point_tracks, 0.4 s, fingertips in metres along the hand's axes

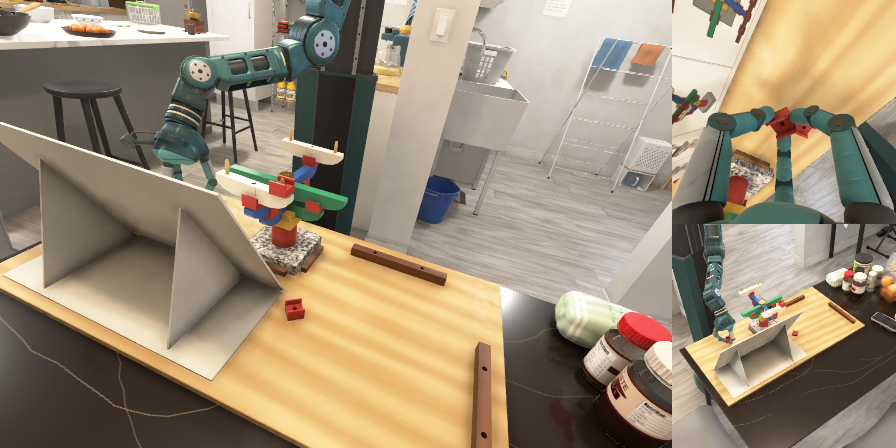R -315 -54 704, -12 84 53, 30 -47 83, 25, tips 0 -22 152, 15 9 150, -20 11 152. Base. Camera 444, 12 -84 -54
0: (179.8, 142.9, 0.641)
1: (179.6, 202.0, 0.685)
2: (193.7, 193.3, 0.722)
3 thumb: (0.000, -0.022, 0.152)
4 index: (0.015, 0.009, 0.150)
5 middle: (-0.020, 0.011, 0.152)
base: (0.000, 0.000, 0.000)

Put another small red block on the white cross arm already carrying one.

0: (187.4, 105.0, 0.558)
1: (191.0, 173.8, 0.609)
2: (198.9, 168.0, 0.633)
3 thumb: (0.000, -0.009, 0.147)
4 index: (0.005, 0.004, 0.145)
5 middle: (-0.004, 0.001, 0.144)
